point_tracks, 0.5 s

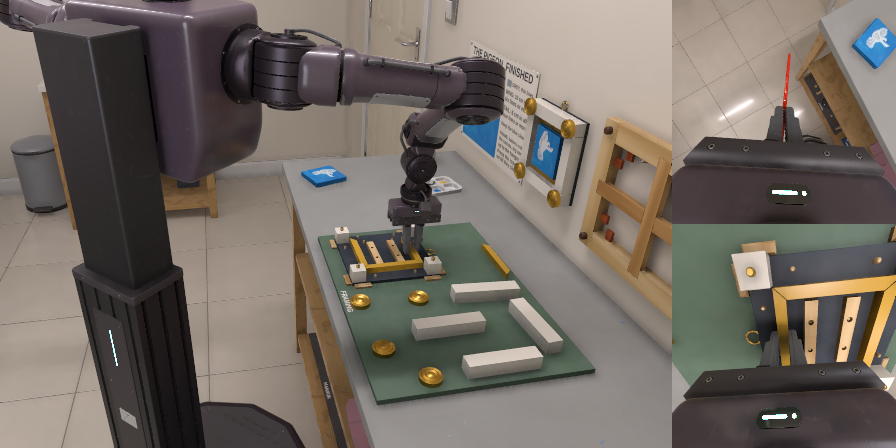R 174 55 1363, -1 88 47, -98 8 -18, 13. L -371 -266 1605, 15 62 77, 92 19 -34, 3. Base. Camera 725, 1 -88 -47
0: (414.2, 200.0, 1.306)
1: (417.0, 246.0, 1.366)
2: (403.5, 247.3, 1.360)
10: (183.2, 90.4, 1.512)
11: (202.4, 125.9, 1.601)
12: (195.1, 124.7, 1.608)
base: (0.000, 0.000, 0.000)

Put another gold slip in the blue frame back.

0: (414.2, 200.2, 1.305)
1: (419.3, 246.0, 1.366)
2: (401.2, 247.7, 1.358)
10: (183.1, 90.4, 1.511)
11: (201.8, 125.8, 1.601)
12: (195.6, 124.8, 1.607)
